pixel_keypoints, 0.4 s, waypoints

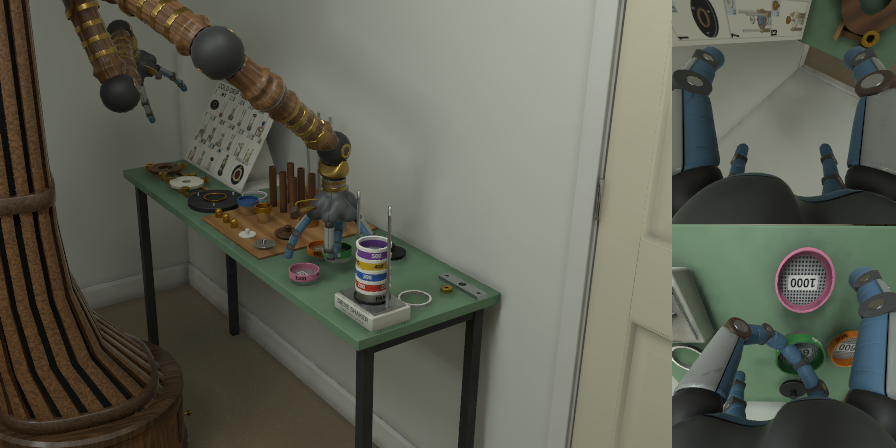R -5 82 2186, 0 93 37, 19 -37 91, 0, tips 0 -8 162, 115 0 177, 0 9 162, -119 0 176. L -621 -437 2958, 18 56 81, 12 81 -58, 195, tips 0 110 179, 110 0 179, 0 -110 179, -110 0 179. Base. Camera 951, 0 -93 -37

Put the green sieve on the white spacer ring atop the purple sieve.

R500412453498486455501482455t500506495i500500500m500490491r500500500 L303268500 B500500500
